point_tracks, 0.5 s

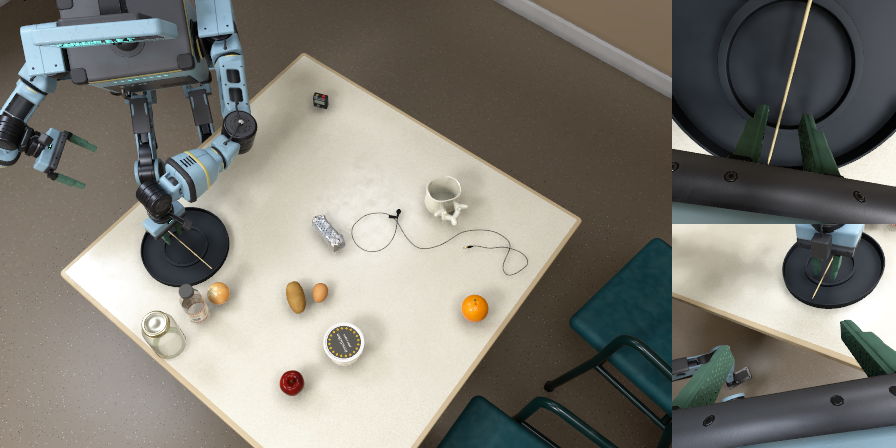R -684 -159 1807, 76 36 54, -10 88 -46, 110. L -466 32 1891, 2 49 87, -66 66 -35, 32. Base. Camera 1680, -3 -49 -87
0: (41.1, 146.5, 1.742)
1: (91.3, 145.4, 1.836)
2: (78.5, 185.5, 1.777)
10: (161.7, 213.4, 1.786)
11: (165.5, 240.4, 1.882)
12: (179.1, 228.3, 1.900)
base: (0.000, 0.000, 0.000)

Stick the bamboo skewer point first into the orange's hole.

0: (41.2, 146.5, 1.742)
1: (91.3, 145.4, 1.836)
2: (78.6, 185.4, 1.777)
10: (165.3, 216.0, 1.793)
11: (168.8, 242.8, 1.889)
12: (182.3, 230.7, 1.907)
